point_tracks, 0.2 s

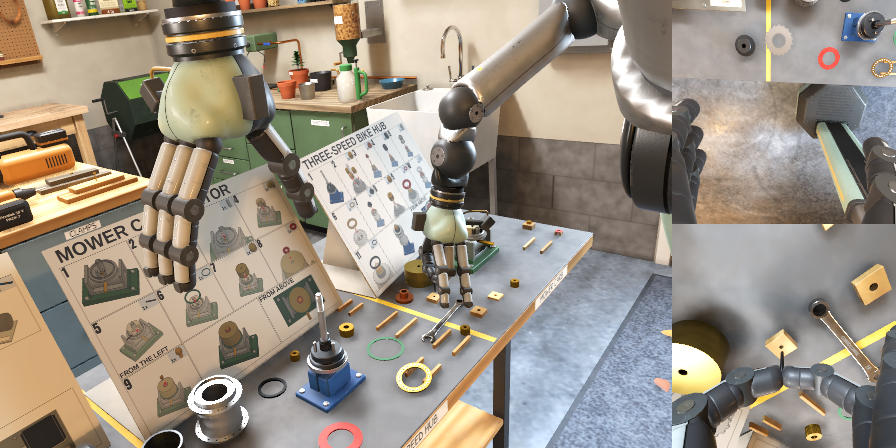R 181 106 984, -9 95 29, 26 30 -92, 0, tips 0 -9 129, 23 87 141, 0 5 131, -23 89 139. L -81 6 464, 11 92 38, 68 -35 65, 126, tips 0 76 145, 23 -74 147, 0 -74 147, -23 -74 147. Base. Camera 535, -11 -92 -39
0: (442.6, 218.2, 0.950)
1: (431.0, 278.5, 0.994)
2: (435.6, 282.8, 0.975)
3: (0.000, -0.009, 0.129)
4: (0.023, 0.087, 0.141)
5: (0.000, 0.005, 0.131)
6: (-0.023, 0.089, 0.139)
10: (214.8, 88.9, 0.418)
11: (302.5, 202.3, 0.511)
12: (167.5, 262.8, 0.416)
13: (0.000, 0.076, 0.145)
14: (0.023, -0.074, 0.147)
15: (0.000, -0.074, 0.147)
16: (-0.023, -0.074, 0.147)
base: (0.000, 0.000, 0.000)

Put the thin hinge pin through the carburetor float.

0: (438.3, 207.2, 0.944)
1: (433.8, 267.1, 0.993)
2: (436.5, 271.6, 0.975)
3: (0.000, -0.005, 0.126)
4: (0.023, 0.089, 0.139)
5: (0.000, -0.002, 0.126)
6: (-0.023, 0.082, 0.143)
10: (214.7, 89.1, 0.418)
11: (302.3, 202.4, 0.511)
12: (167.3, 263.0, 0.416)
